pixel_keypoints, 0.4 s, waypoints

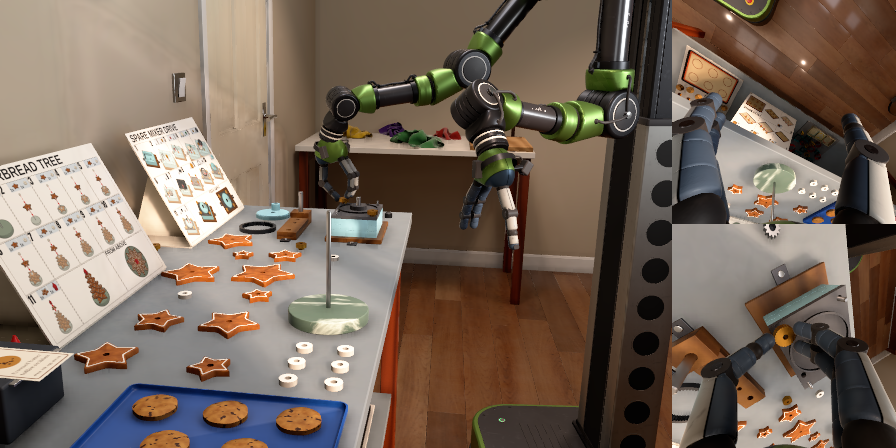R 17 -80 1773, 27 96 10, 84 -19 -51, 20, tips 0 -19 145, 12 18 147, -12 18 146. L 285 13 1249, -1 97 25, 35 24 -91, 126, tips 0 75 145, 12 -74 147, -12 -74 147. Base. Camera 1302, 1 -97 -25

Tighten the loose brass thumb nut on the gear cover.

R491390488495458493513450504t500500500i500501500m500500500 L656413500m500500500 B500500500
